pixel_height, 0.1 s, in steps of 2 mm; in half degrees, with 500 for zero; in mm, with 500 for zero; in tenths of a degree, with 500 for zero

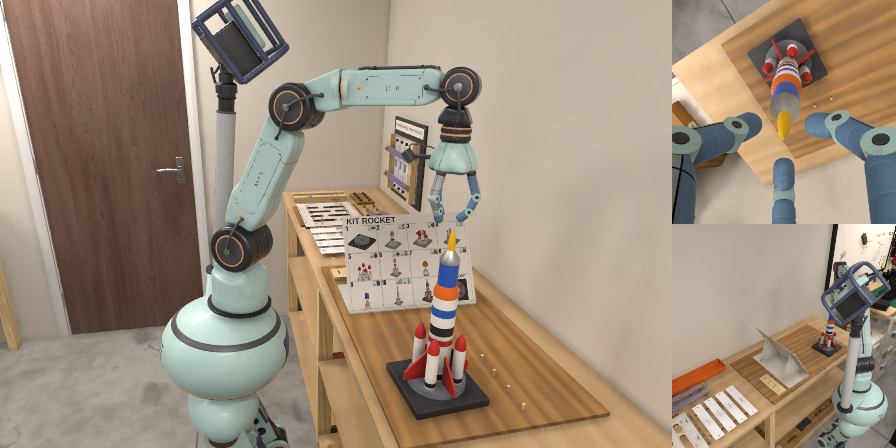R 237 288 876, -1 100 -3, 72 3 70, 38, tips 0 -28 146, 23 13 147, -24 13 146. Base. Camera 1595, 1 34 94, 100 -2 0

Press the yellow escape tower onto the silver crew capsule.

R423204660500500500511t500495500i506503500m496502500 B500500500
